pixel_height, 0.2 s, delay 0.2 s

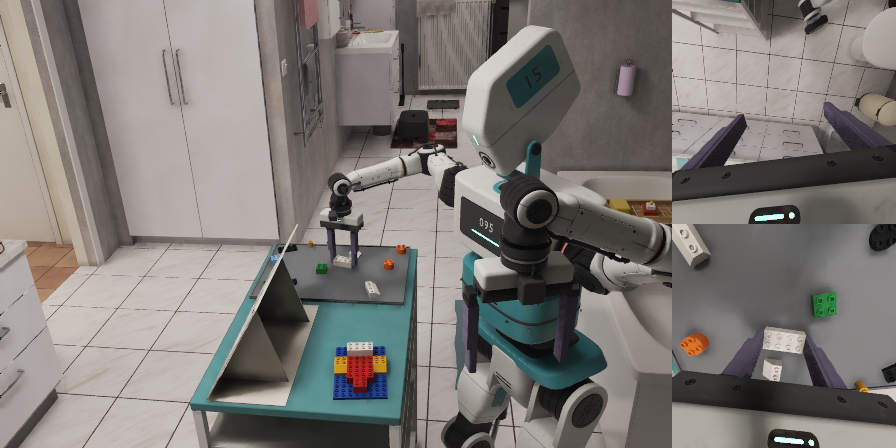R -30 989 1769, 0 100 0, -91 0 42, 62. L 238 617 775, 0 100 0, 99 0 10, 128. Base. Camera 1016, -2 44 90, 100 6 0

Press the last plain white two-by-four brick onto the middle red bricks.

R343256055500498500490 L515356399 B500500500
